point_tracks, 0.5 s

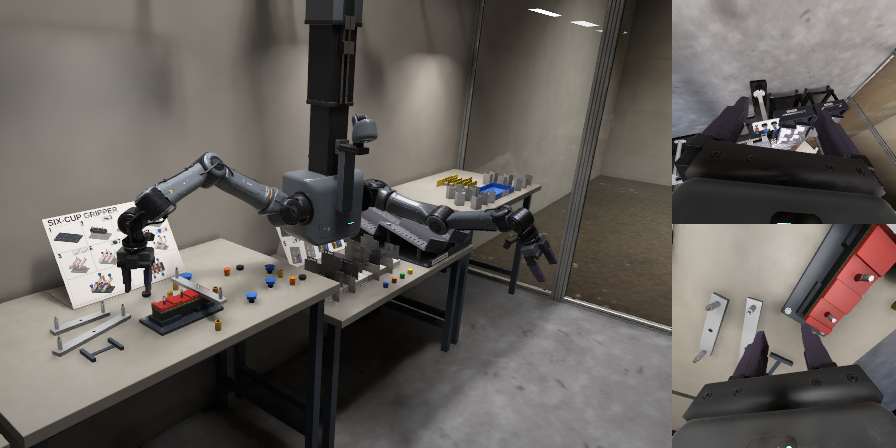R -587 189 1550, -5 95 31, 100 3 7, 48. L 737 159 1824, 52 83 22, 62 -54 57, 94. Base. Camera 1658, 5 -95 -31
0: (134.4, 249.0, 1.512)
1: (125.6, 286.4, 1.547)
2: (148.9, 287.0, 1.552)
10: (530.7, 240.5, 1.798)
11: (551.8, 259.2, 1.857)
12: (539.3, 278.4, 1.791)
base: (0.000, 0.000, 0.000)

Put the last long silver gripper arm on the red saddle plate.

0: (104.6, 259.4, 1.479)
1: (98.6, 295.8, 1.525)
2: (117.8, 300.0, 1.506)
10: (530.7, 240.4, 1.798)
11: (551.9, 259.1, 1.857)
12: (539.4, 278.3, 1.791)
